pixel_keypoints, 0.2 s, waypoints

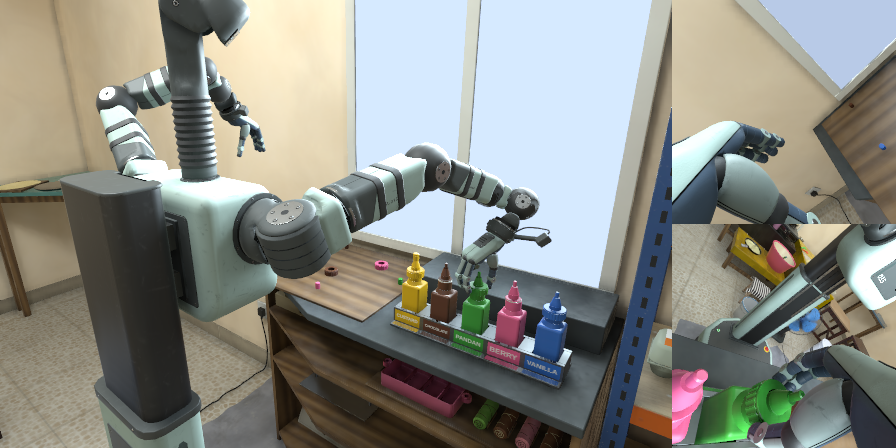R 311 136 961, 1 95 32, -97 9 -24, 39, tips 13 12 105, 20 64 105, 5 63 106, -8 36 47. L -247 -213 1274, 2 95 32, -50 29 -82, 81, tips 13 10 103, 18 -89 104, 3 -89 105, -11 -90 102. Base. Camera 593, -2 -95 -32

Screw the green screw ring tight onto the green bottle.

R644514499648584513630598486t500495500i500505500m500507500r500500501 L411327500403394500426386500 B500500500
